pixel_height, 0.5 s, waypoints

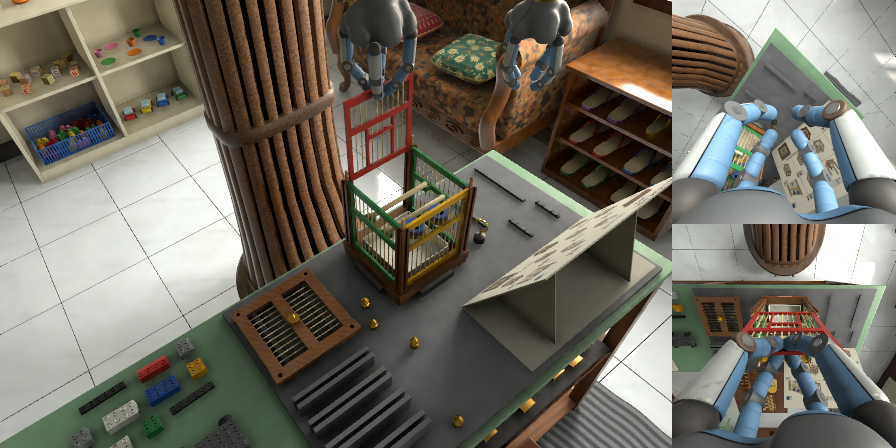R 43 535 848, 0 100 0, 99 0 -16, 8, tips 0 -14 178, 12 -2 178, -1 14 178, -13 2 179. L 378 632 1003, 0 100 0, 86 0 51, 36, tips 0 28 179, 28 0 179, 0 -28 179, -28 1 178. Base. Camera 973, -5 73 68, 100 7 0

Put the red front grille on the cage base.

R378145297499501500492t497511493i486511491m508485491r518489488 L525077341500500500499i500499499m501500499r499500500 B500500500
